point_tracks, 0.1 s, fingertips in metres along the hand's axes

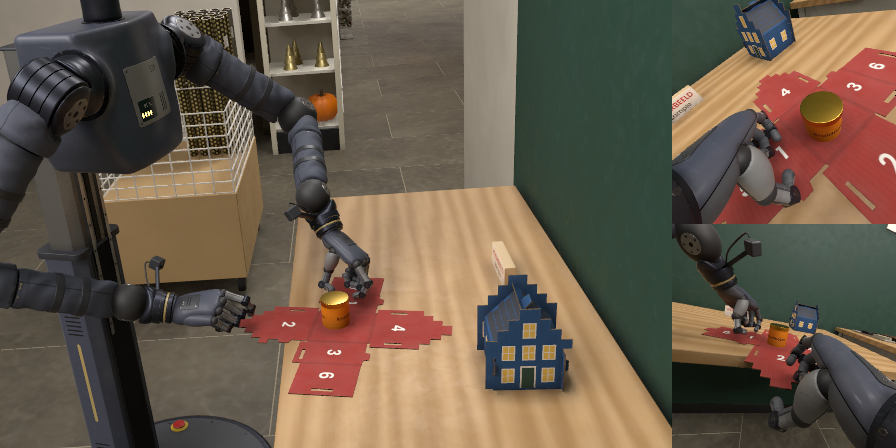R -185 191 1483, 69 49 53, 72 -42 -56, 31, tips 15 14 113, 16 78 112, 7 44 74, -10 40 66, -21 39 59. L 15 151 1526, -9 99 14, -86 -15 49, 27, tips 16 -18 106, 16 -76 107, 6 -44 74, -10 -40 66, -21 -39 60. Base. Camera 1555, -7 -92 -39
0: (194.0, 292.4, 1.420)
1: (233.6, 323.5, 1.497)
2: (250.4, 314.6, 1.469)
3 thumb: (0.015, 0.014, 0.113)
4 index: (0.016, 0.078, 0.112)
5 middle: (0.007, 0.044, 0.074)
6 ring: (-0.010, 0.040, 0.066)
7 little: (-0.021, 0.039, 0.059)
10: (348.2, 239.3, 1.510)
11: (332.6, 294.8, 1.538)
12: (352.4, 299.4, 1.515)
13 thumb: (0.016, -0.018, 0.106)
14 index: (0.016, -0.076, 0.107)
15 middle: (0.006, -0.044, 0.074)
16 ring: (-0.010, -0.040, 0.066)
17 little: (-0.021, -0.039, 0.060)
base: (0.000, 0.000, 0.000)

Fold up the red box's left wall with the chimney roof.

0: (196.4, 296.4, 1.422)
1: (236.1, 327.1, 1.499)
2: (252.3, 318.7, 1.471)
3 thumb: (0.016, 0.016, 0.107)
4 index: (0.016, 0.078, 0.108)
5 middle: (0.006, 0.044, 0.074)
6 ring: (-0.010, 0.040, 0.067)
7 little: (-0.022, 0.040, 0.058)
10: (348.5, 243.2, 1.513)
11: (333.0, 298.5, 1.541)
12: (352.9, 303.1, 1.518)
13 thumb: (0.016, -0.017, 0.106)
17 little: (-0.021, -0.039, 0.059)
base: (0.000, 0.000, 0.001)
